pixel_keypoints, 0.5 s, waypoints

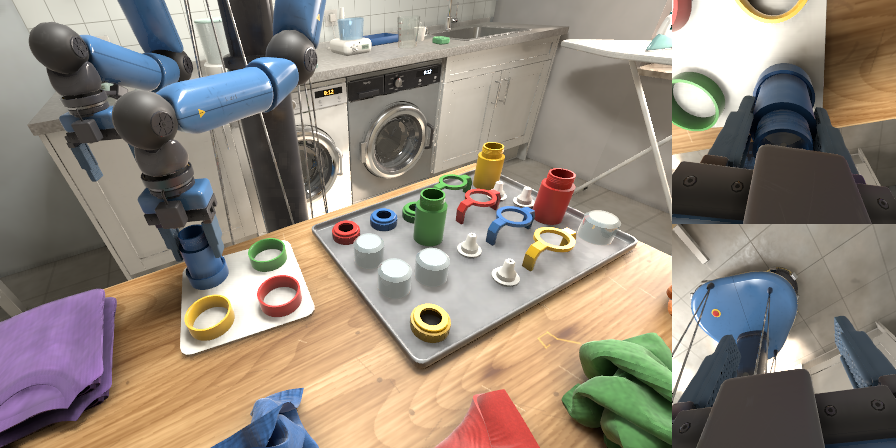R -438 -108 675, 7 81 58, -100 10 -1, 94. L -235 44 569, 7 81 59, -100 10 -1, 55. Base. Camera 423, -7 -81 -58

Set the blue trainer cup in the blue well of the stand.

R256331499 L338447502337542501390533501 B501500500
